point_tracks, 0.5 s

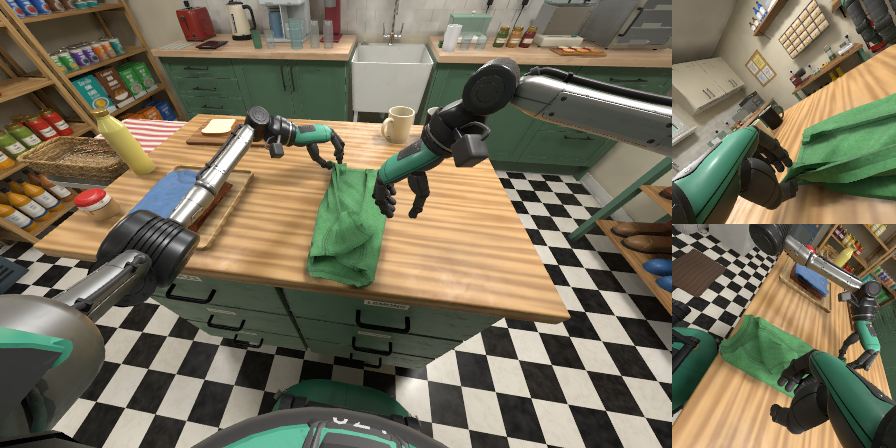R 124 -24 426, 22 70 68, -91 -11 41, 26, tips 15 26 125, 21 67 125, 4 67 125, -13 68 122, -28 70 109. L -4 -177 633, 44 47 76, -84 51 17, 17, tips 16 -27 125, 21 -59 125, 4 -60 126, -12 -60 122, -28 -90 109. Base. Head 9 43. Camera 1308, -2 -65 -76
0: (398.1, 152.7, 0.344)
1: (412.8, 211.3, 0.416)
2: (388.0, 209.3, 0.435)
3: (0.015, 0.026, 0.125)
4: (0.021, 0.067, 0.125)
5: (0.004, 0.067, 0.125)
6: (-0.013, 0.068, 0.122)
7: (-0.028, 0.070, 0.109)
10: (311.4, 126.3, 0.542)
11: (328.1, 164.0, 0.637)
12: (339.1, 156.6, 0.630)
13: (0.016, -0.027, 0.125)
14: (0.021, -0.059, 0.125)
15: (0.004, -0.060, 0.126)
16: (-0.012, -0.060, 0.122)
17: (-0.028, -0.090, 0.109)
base: (0.000, 0.000, 0.000)
head: (0.150, 0.750)

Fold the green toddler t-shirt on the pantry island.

0: (398.1, 152.7, 0.344)
1: (412.7, 211.3, 0.416)
2: (388.0, 209.3, 0.435)
7: (-0.027, 0.070, 0.109)
10: (308.8, 128.0, 0.544)
11: (328.3, 163.7, 0.637)
12: (334.3, 159.7, 0.633)
13: (0.015, -0.036, 0.125)
14: (0.021, -0.048, 0.126)
15: (0.004, -0.049, 0.126)
16: (-0.012, -0.051, 0.122)
